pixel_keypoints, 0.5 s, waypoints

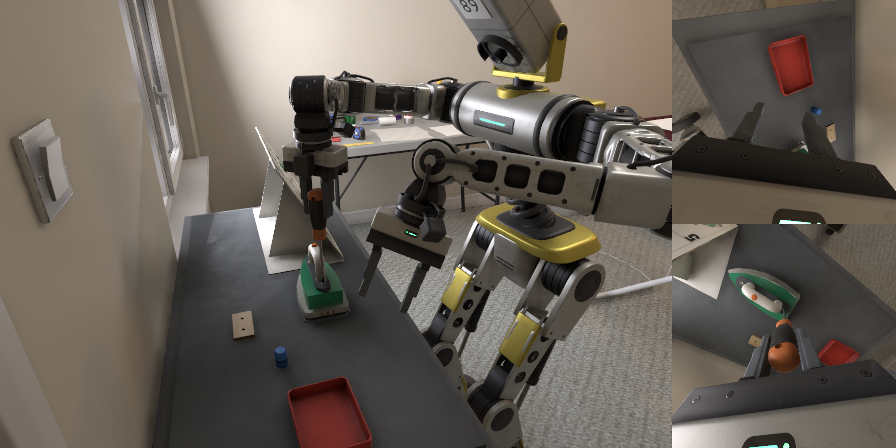R -33 -29 832, 5 90 43, 86 19 -48, 33. L 73 106 659, -33 92 24, -93 -36 9, 54. Base. Camera 574, -4 -90 -43

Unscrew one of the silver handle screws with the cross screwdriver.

R476379497477471487486473508 L577495500 B500500500
